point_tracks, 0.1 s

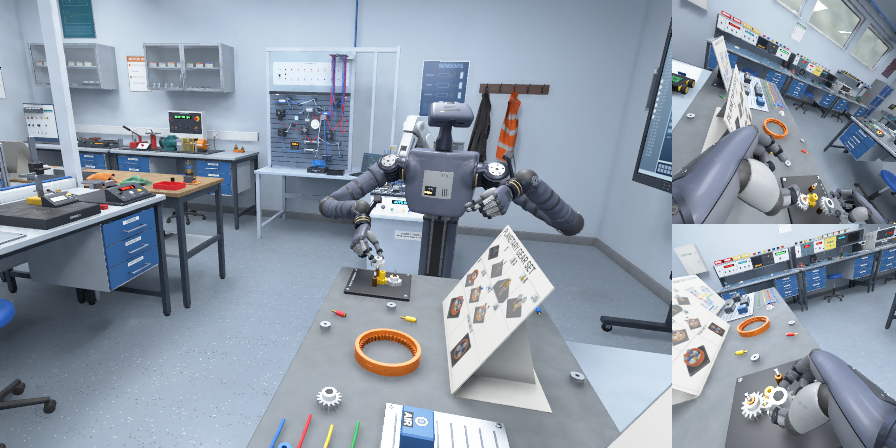R 137 113 1336, 54 79 -28, -66 19 -73, 13, tips 16 26 124, 15 65 125, 7 44 65, -10 42 57, -21 41 52. L 414 -52 1227, -88 38 27, 18 -27 95, 21, tips 15 -22 124, 15 -72 125, 7 -44 74, -9 -40 66, -22 -39 59. Base. Camera 562, 3 -96 -28
0: (356.0, 228.1, 1.370)
1: (378.6, 255.3, 1.348)
2: (372.8, 257.8, 1.324)
3: (0.016, 0.026, 0.124)
4: (0.015, 0.065, 0.125)
5: (0.007, 0.044, 0.065)
6: (-0.010, 0.042, 0.057)
7: (-0.021, 0.041, 0.052)
10: (507.6, 190.7, 1.195)
11: (467.7, 204.7, 1.247)
12: (469.6, 207.8, 1.208)
13: (0.015, -0.022, 0.124)
14: (0.015, -0.072, 0.125)
15: (0.007, -0.044, 0.074)
16: (-0.009, -0.040, 0.066)
17: (-0.022, -0.039, 0.059)
base: (0.000, 0.000, 0.000)

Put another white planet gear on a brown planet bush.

0: (356.2, 229.6, 1.371)
1: (377.7, 257.2, 1.345)
2: (374.2, 258.8, 1.330)
3: (0.017, 0.033, 0.123)
4: (0.016, 0.058, 0.123)
10: (507.7, 190.7, 1.194)
11: (467.8, 204.7, 1.247)
12: (469.7, 207.8, 1.207)
14: (0.015, -0.071, 0.125)
15: (0.006, -0.044, 0.074)
16: (-0.010, -0.040, 0.066)
17: (-0.021, -0.039, 0.059)
